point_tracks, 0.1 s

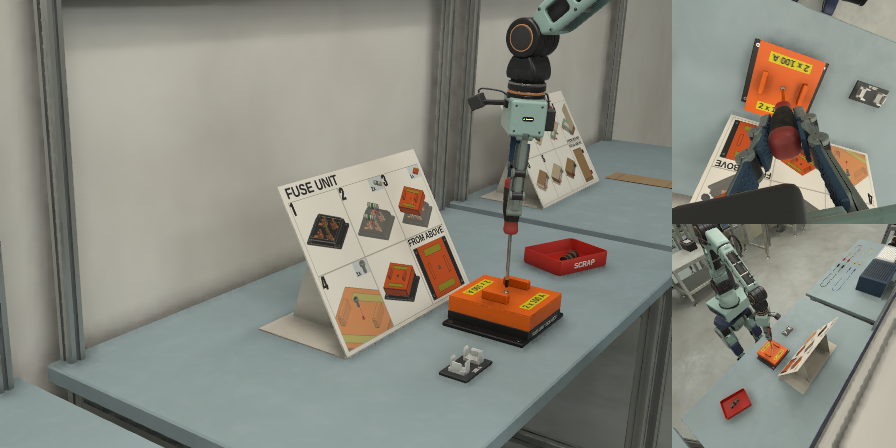R 310 -41 1499, -5 95 30, -5 29 -95, 28. Base. Camera 610, 2 -96 -29
0: (520.4, 131.9, 1.464)
1: (510.3, 196.0, 1.522)
2: (514.3, 203.3, 1.476)
base: (0.000, 0.000, 0.000)

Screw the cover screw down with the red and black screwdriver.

0: (520.4, 129.7, 1.463)
1: (506.1, 194.9, 1.514)
2: (518.9, 200.6, 1.479)
